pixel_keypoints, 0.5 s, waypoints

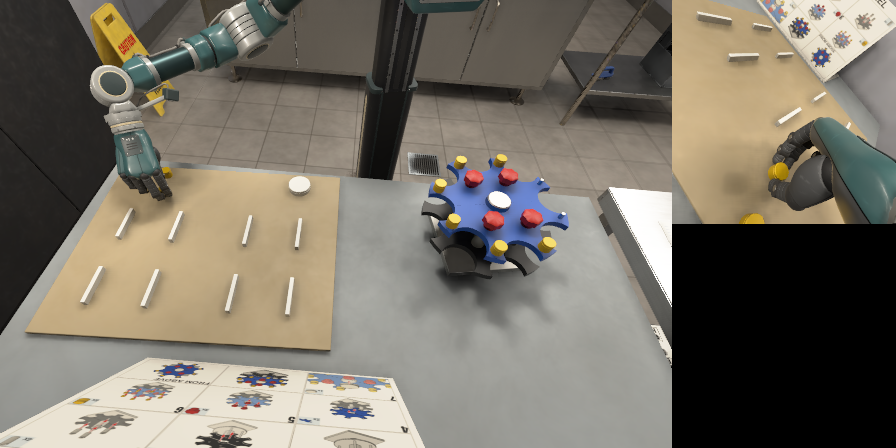R -394 -80 759, -2 59 81, 36 76 -55, 16, tips 15 28 125, 24 59 126, 7 60 126, -10 40 66, -22 39 59. Base. Camera 611, 4 -59 -81

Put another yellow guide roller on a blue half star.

R330360422351424426354433438t501514496i499493498m499497497r500500495l501501497 B500500500
